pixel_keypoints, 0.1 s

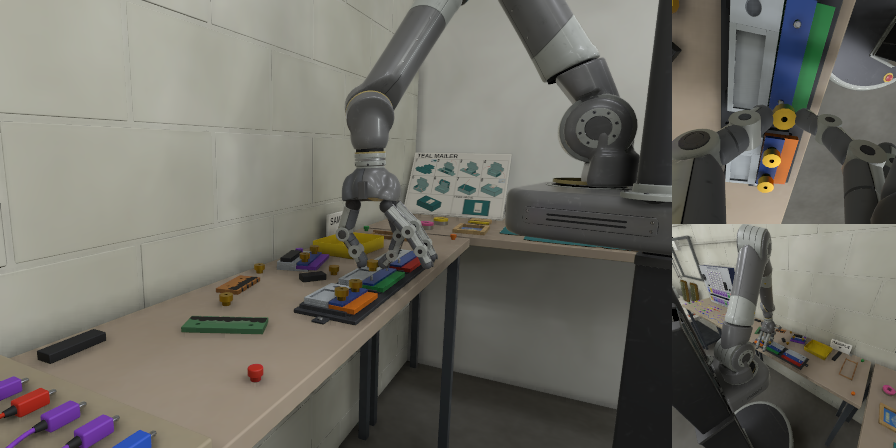R 72 65 887, 4 99 15, 94 1 -34, 19, tips 0 -22 176, 30 110 168, 0 21 178, -30 110 168. Base. Camera 1085, 1 -99 -17

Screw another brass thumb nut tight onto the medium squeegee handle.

R534458500529549498541549503t500503499i500500500m500495499r500501500 B500500500
